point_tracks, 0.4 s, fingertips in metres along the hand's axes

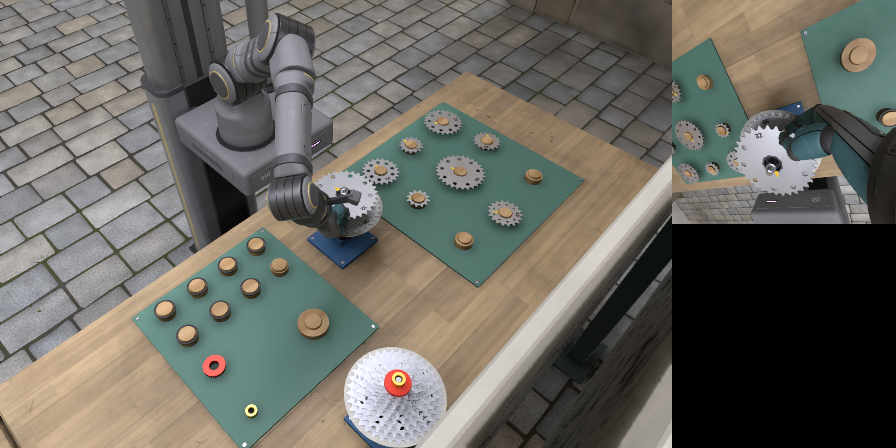R 20 -33 985, 41 -46 78, -4 85 52, 0, tips 17 53 95, 15 59 106, 3 59 105. Base. Camera 892, 1 -64 -77
0: (317.4, 236.5, 0.891)
1: (345.7, 201.1, 0.979)
2: (345.1, 210.3, 0.990)
3 thumb: (0.017, 0.053, 0.095)
4 index: (0.015, 0.059, 0.106)
5 middle: (0.003, 0.059, 0.105)
base: (0.000, 0.000, 0.000)

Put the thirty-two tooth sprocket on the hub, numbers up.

0: (316.4, 237.1, 0.893)
1: (345.3, 202.2, 0.982)
2: (344.7, 211.7, 0.993)
3 thumb: (0.017, 0.059, 0.091)
4 index: (0.016, 0.048, 0.103)
5 middle: (0.003, 0.053, 0.103)
